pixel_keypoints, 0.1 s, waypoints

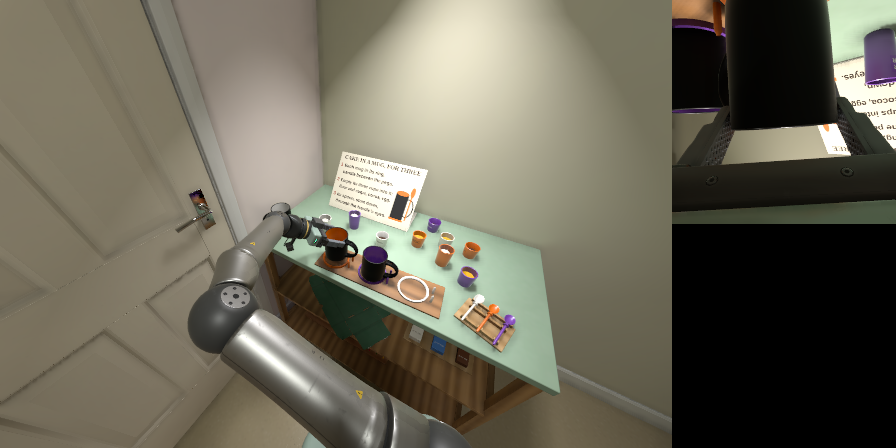R -1 43 809, 79 20 58, -38 -58 72, 85. Camera 668, 0 -78 -63

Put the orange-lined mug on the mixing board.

R470511510504532514495508504
